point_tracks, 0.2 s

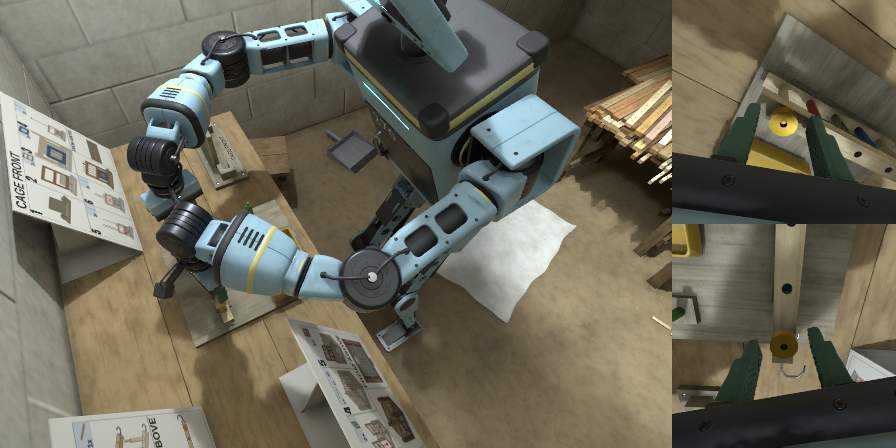R -344 -4 936, -1 59 80, -70 57 -43, 46. L -250 133 837, -2 59 81, -72 -57 40, 46. Base. Camera 886, 1 -59 -81
0: (168.0, 186.4, 0.840)
1: (196.8, 213.2, 0.951)
2: (172.0, 229.6, 0.922)
10: (198.2, 257.0, 0.741)
11: (203.2, 277.8, 0.851)
12: (222.7, 298.1, 0.824)
base: (0.000, 0.000, 0.000)

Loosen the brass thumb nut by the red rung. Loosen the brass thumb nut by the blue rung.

0: (168.0, 186.5, 0.840)
1: (199.2, 218.1, 0.942)
2: (169.7, 224.7, 0.930)
10: (198.1, 257.2, 0.740)
11: (210.5, 274.6, 0.855)
12: (214.9, 302.4, 0.818)
